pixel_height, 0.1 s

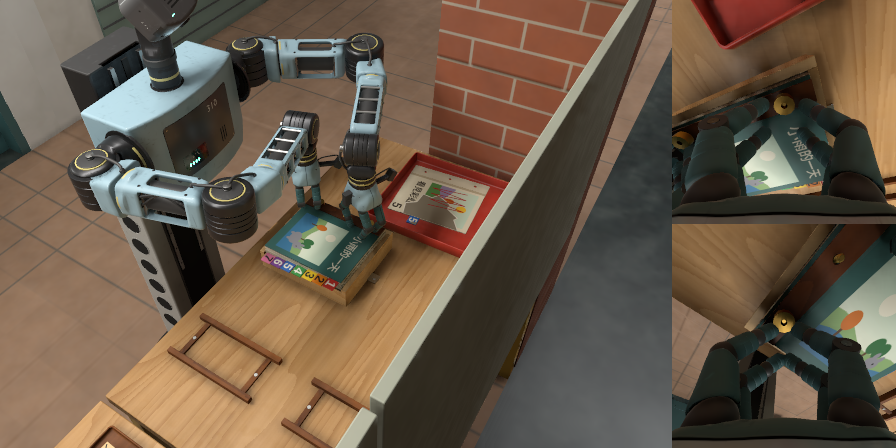R -109 958 1016, 0 100 0, 13 0 -99, 11, tips 18 -13 129, 19 14 130, -19 5 126, -19 -6 126. L 18 958 931, 0 100 0, 56 0 -83, 29, tips 18 23 131, 19 -23 131, -19 -22 131, -19 23 131. Base. Camera 1048, -3 71 70, 100 5 0

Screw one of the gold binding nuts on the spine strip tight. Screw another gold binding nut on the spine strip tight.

R310201091500500500499t500498501i500501500m500506501r500495501 L362224090500500500489t500494498i500509498m500509498r500492498 B500500500
